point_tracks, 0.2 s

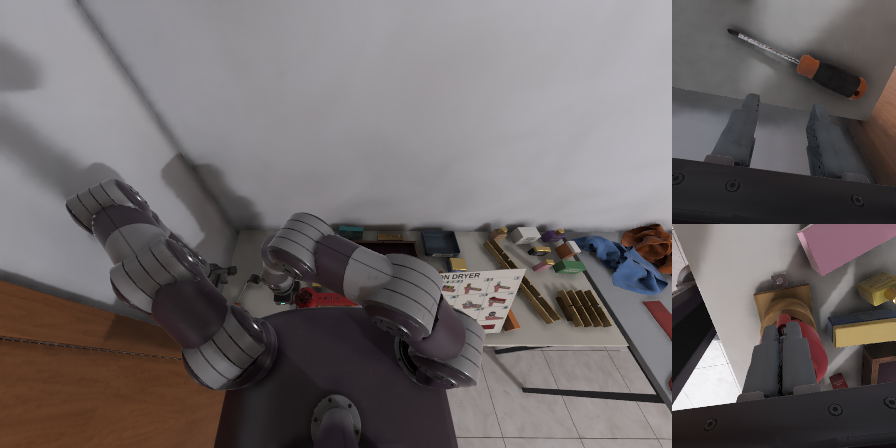R -157 247 786, 0 53 85, 0 -85 53, 7. L -416 236 828, 0 56 83, 0 83 -56, 44. Base. Head 0 56. Camera 1716, 0 -56 -83
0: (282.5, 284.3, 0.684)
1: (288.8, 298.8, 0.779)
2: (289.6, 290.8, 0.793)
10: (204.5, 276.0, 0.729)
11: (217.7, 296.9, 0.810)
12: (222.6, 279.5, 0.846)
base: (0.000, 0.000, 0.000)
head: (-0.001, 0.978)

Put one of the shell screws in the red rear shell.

0: (282.6, 284.5, 0.685)
1: (289.0, 297.9, 0.782)
2: (289.6, 292.0, 0.792)
10: (204.5, 275.9, 0.729)
11: (217.7, 296.9, 0.810)
12: (222.6, 279.5, 0.846)
